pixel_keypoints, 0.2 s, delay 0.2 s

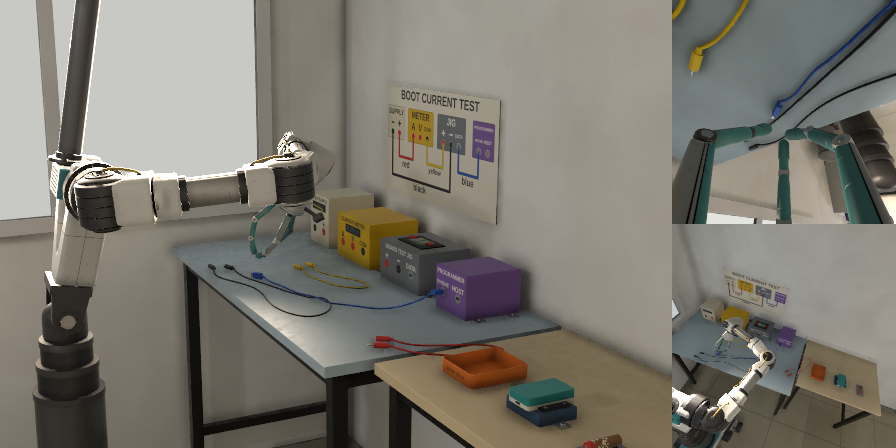R -199 73 2461, -53 79 32, -58 -6 -81, 16, tips 0 -26 199, 7 4 199, -8 4 200. Base. Camera 695, 0 -97 -22

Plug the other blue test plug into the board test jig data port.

R445504504425558503418558506t500501500i500500500m500500500 B500500500
